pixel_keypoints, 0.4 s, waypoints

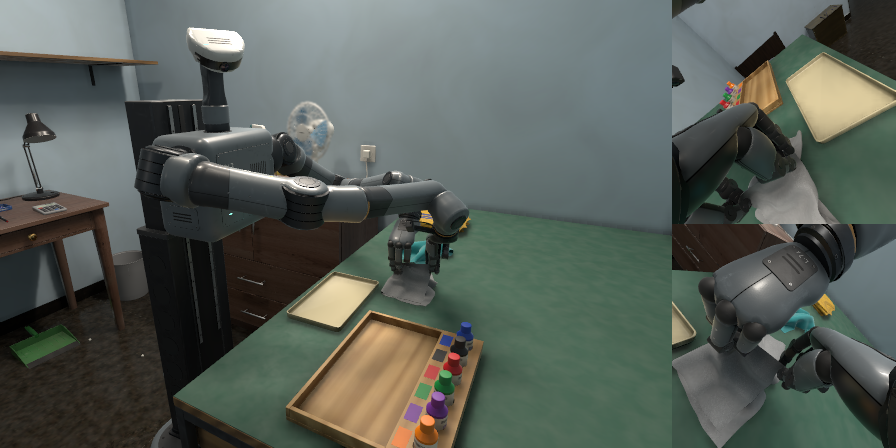R 265 122 1073, 0 95 32, 16 -32 93, 0, tips 19 52 120, 25 67 124, 6 42 121, -14 43 56. L 169 118 1095, -1 95 32, 37 -30 88, 1, tips 17 -30 124, 24 -49 124, 6 -46 123, -14 -42 56. Base. Camera 536, 0 -95 -33

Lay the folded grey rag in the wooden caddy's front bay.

R594512505591576506592572505t500509496i499494498m500497498r500499501 L559509507558568503557570510t502481494i499508497m500507496r500500500 B500500500
